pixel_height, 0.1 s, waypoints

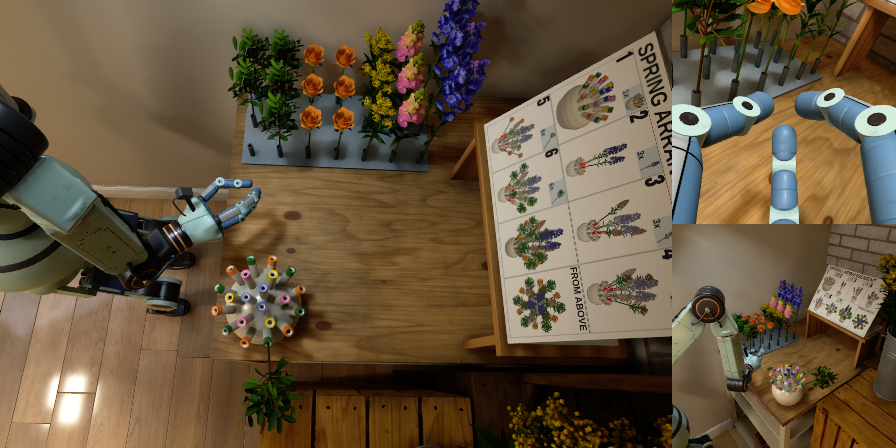R -135 802 336, 78 9 61, 59 21 -78, 18, tips 0 -16 147, 15 9 146, -15 9 147. Base. Camera 955, 4 95 32, 100 -4 0

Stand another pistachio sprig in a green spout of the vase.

R258169122492486493499t500501499i501501501m499501500 B500501500
